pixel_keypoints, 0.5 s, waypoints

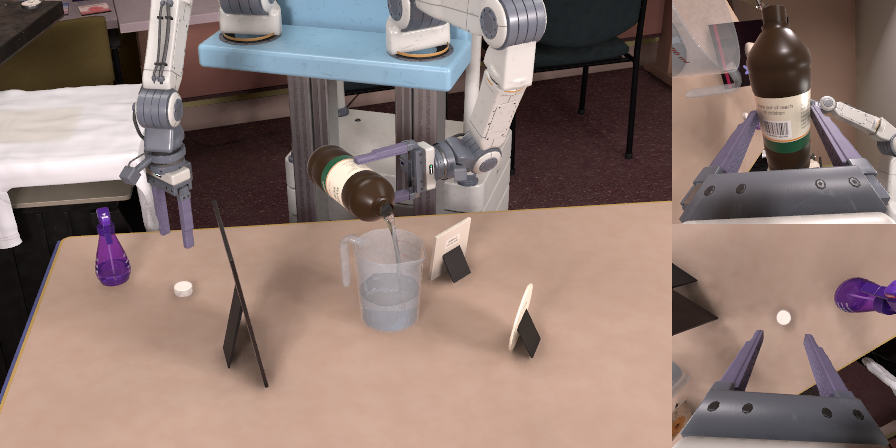R -286 18 1809, 4 87 49, -71 -32 63, 60. L 47 -73 1779, -90 25 -37, -7 -89 -44, 76. Camera 1025, -4 -87 -50

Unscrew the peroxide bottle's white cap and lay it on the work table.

R332425500354525500327503500 L584413500524402501527468499
